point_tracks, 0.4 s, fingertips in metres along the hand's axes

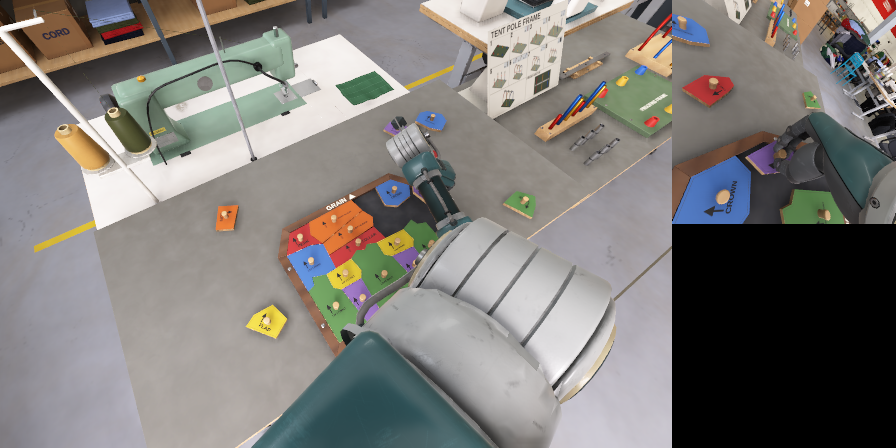R 248 -93 792, 0 50 86, 97 -20 11, 4, tips 14 35 124, 24 55 126, 6 53 125, -11 43 56, -22 42 51. Base. Head -44 59. Camera 697, 0 -51 -86
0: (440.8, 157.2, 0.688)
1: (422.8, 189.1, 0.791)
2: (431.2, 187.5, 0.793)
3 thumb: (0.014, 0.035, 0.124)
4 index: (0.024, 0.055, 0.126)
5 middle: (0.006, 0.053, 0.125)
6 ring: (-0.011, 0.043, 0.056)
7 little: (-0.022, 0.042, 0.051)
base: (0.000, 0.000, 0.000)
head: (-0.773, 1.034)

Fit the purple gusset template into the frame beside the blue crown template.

0: (439.0, 162.1, 0.705)
1: (422.3, 192.7, 0.807)
2: (429.2, 191.4, 0.809)
3 thumb: (0.016, 0.042, 0.122)
4 index: (0.022, 0.048, 0.123)
5 middle: (0.006, 0.052, 0.125)
6 ring: (-0.010, 0.043, 0.056)
7 little: (-0.021, 0.042, 0.051)
